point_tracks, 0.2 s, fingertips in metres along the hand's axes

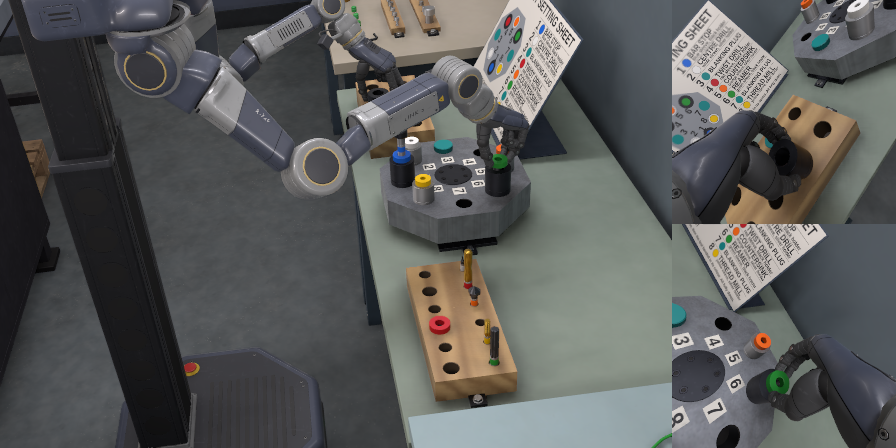R 310 -127 1657, 11 82 56, 81 -40 43, 26, tips 17 25 124, 24 67 125, 7 66 125, -10 43 56, -22 41 51. L 99 -294 2022, 8 81 58, -94 -13 32, 43, tips 15 -17 125, 24 -75 126, 6 -75 126, -10 -40 66, -21 -39 60. Base. Camera 1820, -9 -81 -58
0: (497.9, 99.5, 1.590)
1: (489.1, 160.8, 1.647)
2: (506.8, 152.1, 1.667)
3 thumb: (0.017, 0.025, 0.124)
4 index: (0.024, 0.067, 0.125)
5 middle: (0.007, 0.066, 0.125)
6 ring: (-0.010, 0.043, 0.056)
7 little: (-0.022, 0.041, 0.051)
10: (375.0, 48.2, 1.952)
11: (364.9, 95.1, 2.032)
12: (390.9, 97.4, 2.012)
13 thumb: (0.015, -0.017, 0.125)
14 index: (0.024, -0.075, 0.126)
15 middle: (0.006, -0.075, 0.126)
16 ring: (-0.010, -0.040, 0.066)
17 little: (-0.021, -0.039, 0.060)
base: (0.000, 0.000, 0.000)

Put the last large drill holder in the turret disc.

0: (497.8, 103.3, 1.595)
1: (491.9, 162.7, 1.656)
2: (503.6, 156.9, 1.669)
3 thumb: (0.019, 0.062, 0.109)
4 index: (0.021, 0.046, 0.118)
5 middle: (0.006, 0.047, 0.116)
6 ring: (-0.011, 0.042, 0.056)
7 little: (-0.021, 0.041, 0.051)
10: (374.9, 47.9, 1.952)
11: (368.4, 95.1, 2.028)
12: (387.2, 96.8, 2.014)
13 thumb: (0.018, -0.054, 0.113)
14 index: (0.022, -0.056, 0.121)
15 middle: (0.006, -0.058, 0.120)
16 ring: (-0.010, -0.040, 0.063)
17 little: (-0.021, -0.039, 0.058)
